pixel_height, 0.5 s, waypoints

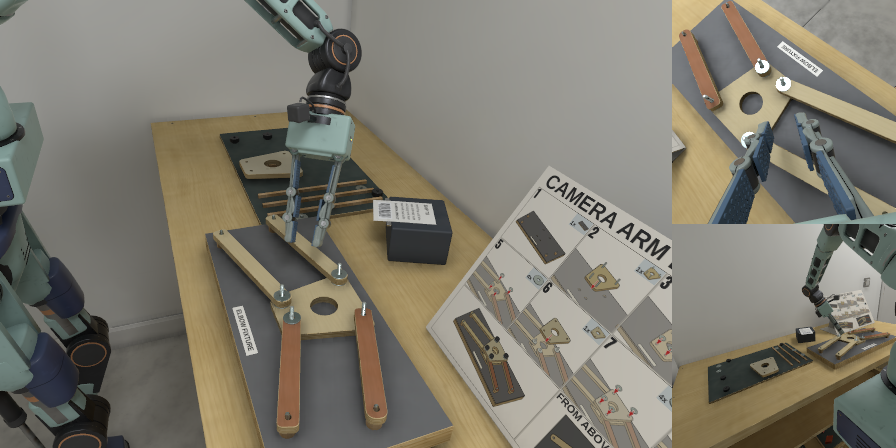R -27 420 641, -12 84 -53, -98 0 22, 30. Base. Camera 541, 3 53 85, 100 -5 0

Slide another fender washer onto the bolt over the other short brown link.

R316193121519563490500 B500500500
